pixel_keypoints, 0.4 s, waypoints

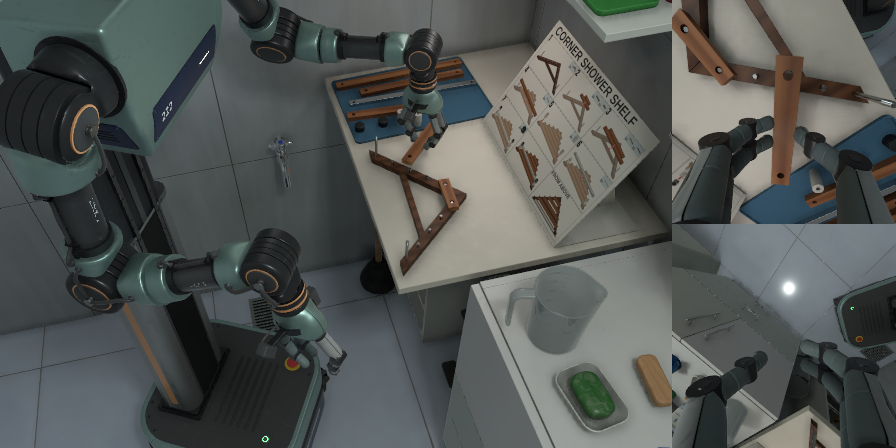R -26 219 1047, 27 71 65, -78 -23 58, 36, tips 0 -27 145, 12 26 147, -12 26 147. L 197 -197 1509, 8 66 74, -87 -32 38, 20, tips 0 19 145, 12 -18 146, -12 -19 146. Base. Camera 1098, -5 -65 -75

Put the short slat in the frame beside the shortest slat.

R462632501499712499471692502t500500500i500500500m500500500 L585356469585417466597415473t500492497i500505499m500506498
